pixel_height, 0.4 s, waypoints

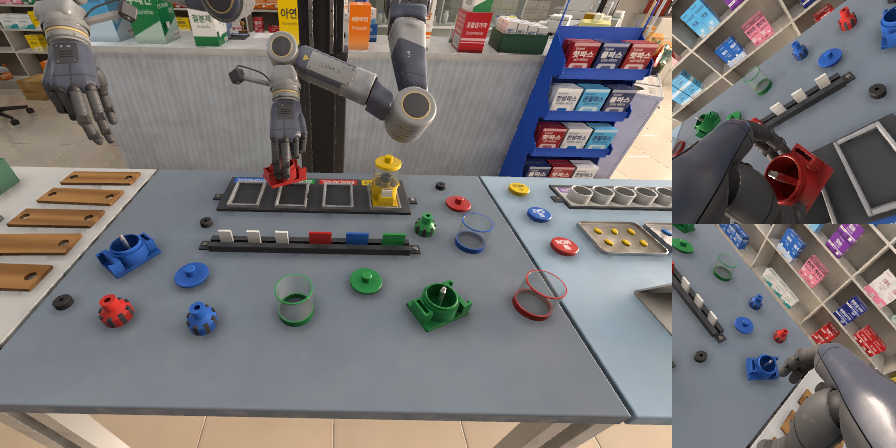R -424 242 566, 1 100 0, 33 0 -94, 72, tips 15 3 124, 24 90 126, 6 91 125, -10 41 66, -21 39 60. L -115 357 633, -2 100 -1, -12 1 99, 51, tips 15 -16 124, 24 -82 125, 6 -82 125, -10 -42 56, -22 -42 51. Base. Camera 445, 1 64 77, 100 -2 0

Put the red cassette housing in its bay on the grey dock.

R106126203500500500499t500500500i500500500m500500500r500500500l500500500 L300167085502464497486t503478496i498511499m500512498r500500500l501500500 B500500500
